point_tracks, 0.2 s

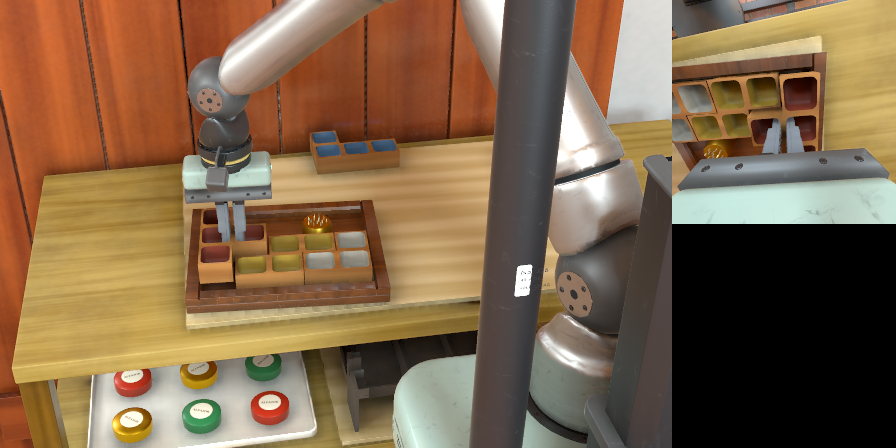R -138 20 1335, 2 84 55, -100 6 -5, 6. Camera 1622, -1 -84 -54
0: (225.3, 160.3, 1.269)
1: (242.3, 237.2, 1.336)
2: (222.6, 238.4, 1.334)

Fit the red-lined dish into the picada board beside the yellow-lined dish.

0: (226.3, 163.9, 1.271)
1: (240.8, 240.7, 1.338)
2: (225.6, 241.6, 1.336)
